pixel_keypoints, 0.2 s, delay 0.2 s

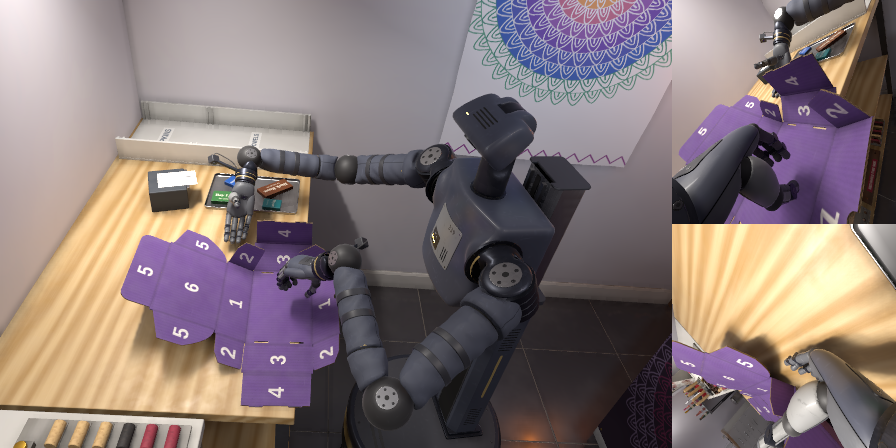R -284 -5 1392, 10 58 -81, -32 79 52, 96, tips 15 -12 123, 21 106 124, 4 106 125, -13 107 122, -28 104 102. L -90 160 1272, -20 73 66, 77 53 -36, 34, tips 15 -22 124, 21 -69 125, 4 -74 125, -12 -72 122, -28 -74 109. Base. Camera 1834, 9 -78 -62

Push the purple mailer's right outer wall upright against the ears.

R384486465386496462378547461t500500500i500500500m500500500r500500500 L491527515486580520470567509t500500500i500498500m500502500r500500500l500500500 B500500500
